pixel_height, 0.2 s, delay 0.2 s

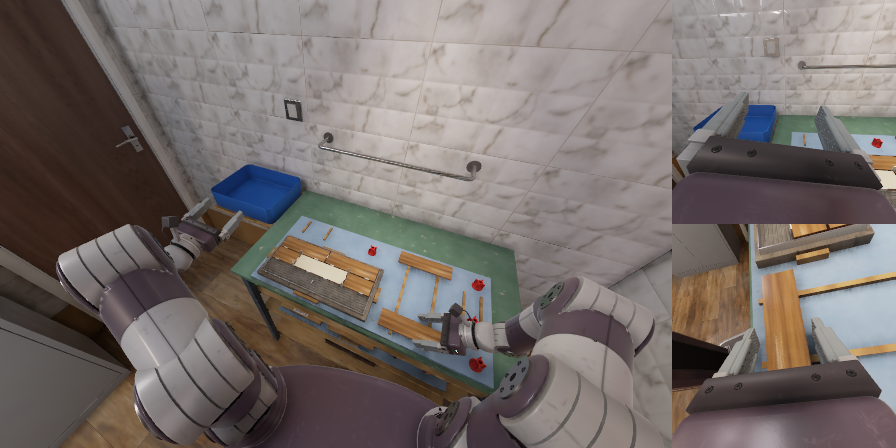R 259 713 264, -70 63 33, 43 1 90, 74. L -326 424 492, 34 -7 94, 92 21 -32, 94. Base. Camera 757, 0 70 72, 100 0 0

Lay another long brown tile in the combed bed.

R420329045501500500446 L222209333 B500500500
